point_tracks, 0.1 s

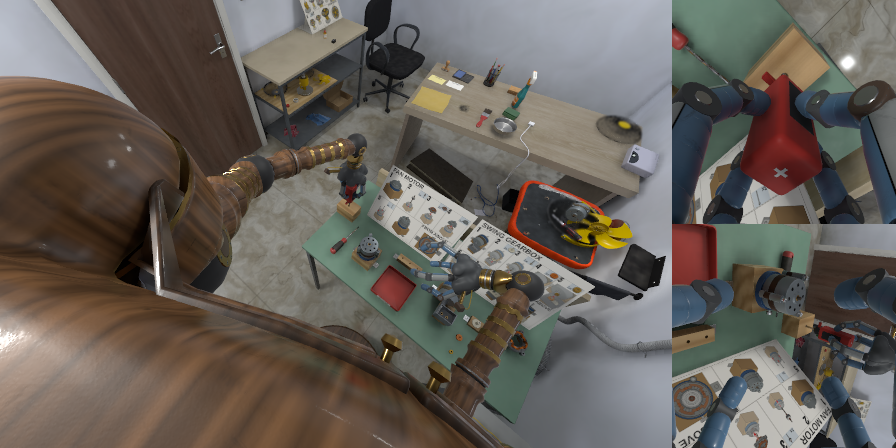R 315 155 876, -68 -4 73, -3 -100 -9, 116, tips 0 -68 179, 67 0 179, 0 68 179, -67 0 179. L 69 -152 1166, -2 50 87, -75 -58 32, 35, tips 0 27 179, 29 -1 179, 0 -27 179, -26 -1 178. Base. Camera 1138, 0 -48 -88
0: (460.5, 273.4, 0.788)
1: (424.7, 285.8, 0.882)
2: (424.7, 247.8, 0.870)
3: (0.000, -0.068, 0.179)
4: (0.067, 0.000, 0.179)
5: (0.000, 0.068, 0.179)
6: (-0.067, 0.000, 0.179)
10: (351.8, 173.3, 1.062)
11: (345.3, 187.4, 1.175)
12: (354.3, 193.7, 1.158)
13: (0.000, 0.027, 0.179)
14: (0.029, -0.001, 0.179)
15: (0.000, -0.027, 0.179)
16: (-0.026, -0.001, 0.178)
base: (0.000, 0.000, 0.000)

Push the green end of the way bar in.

0: (460.5, 273.5, 0.788)
1: (424.6, 285.9, 0.881)
2: (424.7, 247.9, 0.869)
4: (0.068, 0.000, 0.179)
6: (-0.068, 0.000, 0.179)
10: (351.6, 175.1, 1.071)
11: (346.4, 189.6, 1.182)
12: (352.8, 194.2, 1.169)
13: (0.001, -0.001, 0.162)
14: (-0.012, 0.000, 0.152)
15: (0.000, 0.012, 0.152)
16: (0.010, -0.001, 0.153)
